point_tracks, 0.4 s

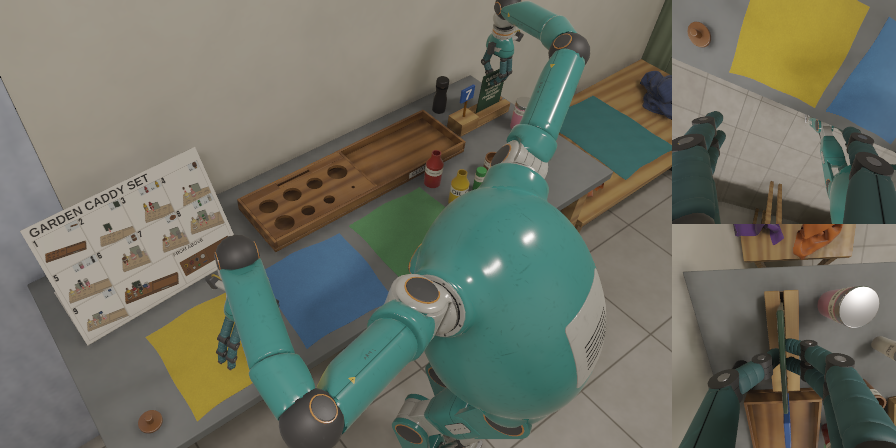R 471 -435 1889, 2 67 74, 59 59 -55, 0, tips 0 -9 145, 12 7 146, -12 7 146. L -164 209 1225, 0 66 75, 55 -62 55, 126, tips 0 75 145, 12 -74 147, -12 -74 147. Base. Camera 2074, 0 -67 -74
0: (499.8, 41.9, 1.800)
1: (490.2, 75.8, 1.894)
2: (495.1, 78.9, 1.883)
3: (0.000, -0.009, 0.145)
4: (0.012, 0.007, 0.146)
5: (-0.012, 0.007, 0.146)
10: (243.6, 294.9, 1.135)
11: (272.9, 304.5, 1.266)
12: (225.7, 358.8, 1.185)
13: (0.000, 0.075, 0.145)
14: (0.012, -0.074, 0.147)
15: (-0.012, -0.074, 0.147)
base: (0.000, 0.000, 0.000)

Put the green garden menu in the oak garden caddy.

0: (506.5, 31.5, 1.745)
1: (495.9, 66.9, 1.840)
2: (501.0, 70.1, 1.829)
3: (0.000, 0.008, 0.135)
4: (0.012, -0.005, 0.140)
5: (-0.012, -0.005, 0.140)
10: (243.5, 295.0, 1.135)
11: (272.9, 304.6, 1.266)
12: (225.7, 358.8, 1.185)
